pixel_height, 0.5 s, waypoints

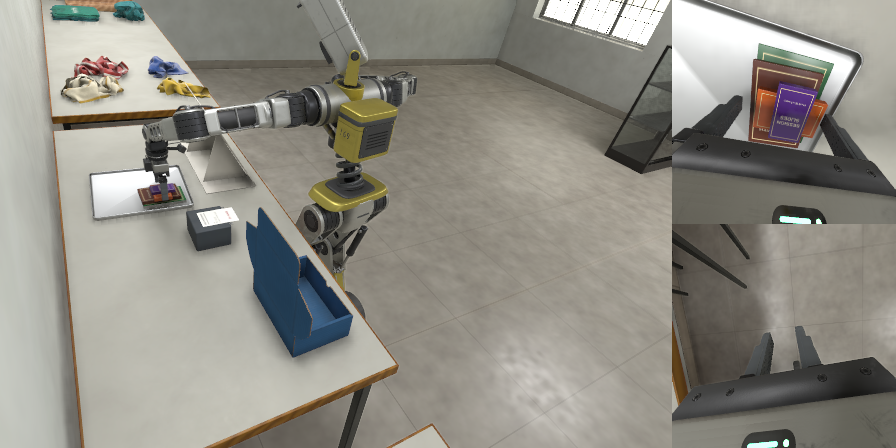R 48 747 1816, -22 93 30, 81 0 59, 32. L -494 844 1264, 0 100 0, 48 0 -88, 110. Base. Camera 892, 8 58 81, 99 -14 0

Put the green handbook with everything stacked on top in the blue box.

R322120145 L161195014500500500500 B500500500
